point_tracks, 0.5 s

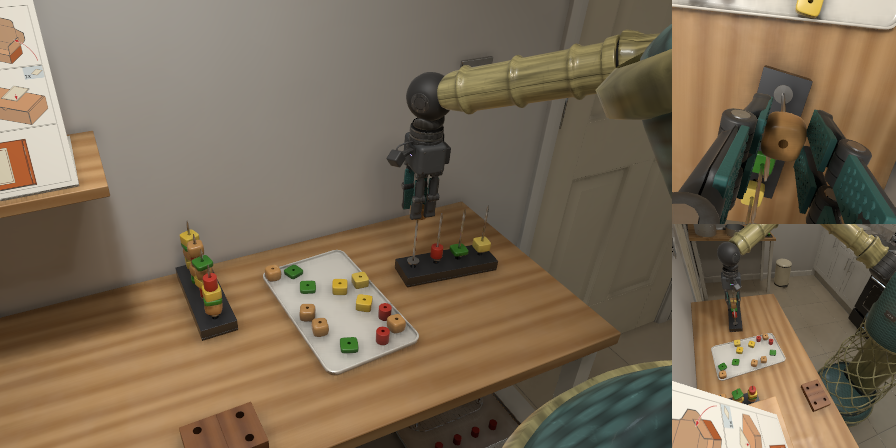R 168 -40 1201, -1 83 55, -29 -53 79, 30. Base. Camera 814, 1 -83 -55
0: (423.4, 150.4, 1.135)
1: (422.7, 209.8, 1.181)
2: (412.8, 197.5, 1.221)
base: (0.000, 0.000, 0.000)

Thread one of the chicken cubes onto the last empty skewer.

0: (420.7, 176.9, 1.167)
1: (420.0, 233.5, 1.214)
2: (410.8, 221.2, 1.252)
